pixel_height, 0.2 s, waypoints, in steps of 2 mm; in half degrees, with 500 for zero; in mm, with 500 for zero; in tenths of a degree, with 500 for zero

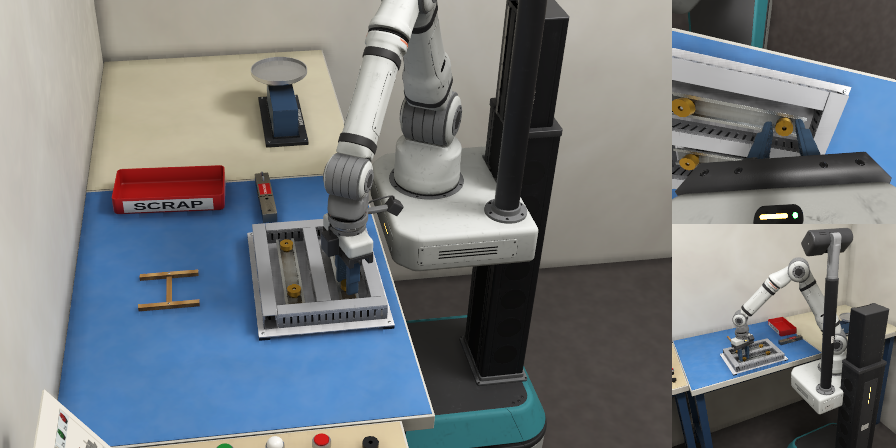R 25 1063 1346, 0 100 0, 42 0 -91, 32. Base. Camera 1959, 0 57 82, 100 0 0

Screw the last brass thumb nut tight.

R346280448499482500500
